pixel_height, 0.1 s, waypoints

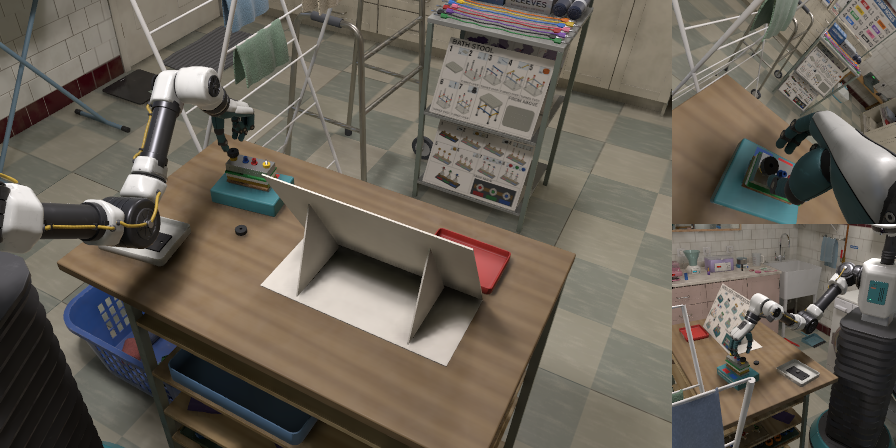R -246 839 1279, 0 100 -1, 45 1 89, 36, tips 15 21 124, 24 72 125, 7 72 125, -10 40 66, -21 39 60. Base. Camera 993, 0 65 76, 100 1 0

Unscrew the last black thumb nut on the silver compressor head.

R231145140500499500501t500502500i500500500m500499500r500501499l500500500 B500500500
